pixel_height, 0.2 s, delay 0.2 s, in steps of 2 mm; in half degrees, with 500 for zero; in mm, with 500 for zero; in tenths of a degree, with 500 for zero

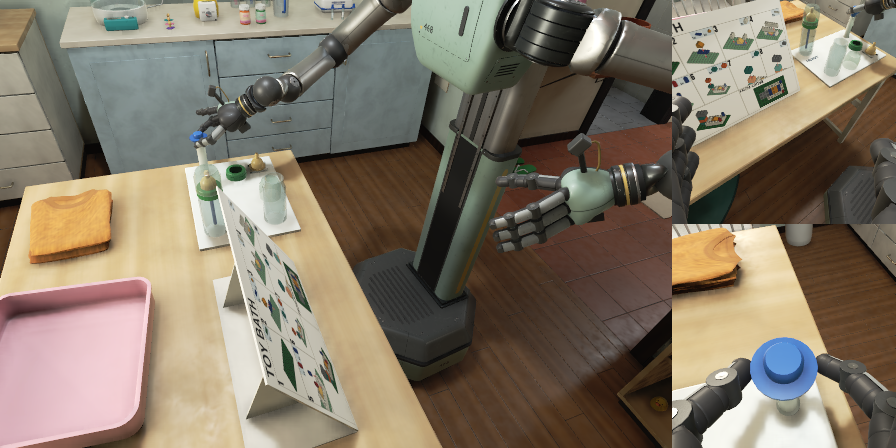R -341 636 1039, -81 57 -13, -17 -2 99, 44, tips 0 -32 145, 23 100 132, 0 30 147, -23 100 132. L 298 417 522, -82 50 26, 31 2 95, 126, tips 0 76 145, 23 -74 147, 0 -74 147, -23 -74 147. Base. Camera 1569, 4 67 74, 100 -6 0

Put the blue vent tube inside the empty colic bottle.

R199132474500500500488t500506499i500496503m500493499r500496503 L504205576 B500500500
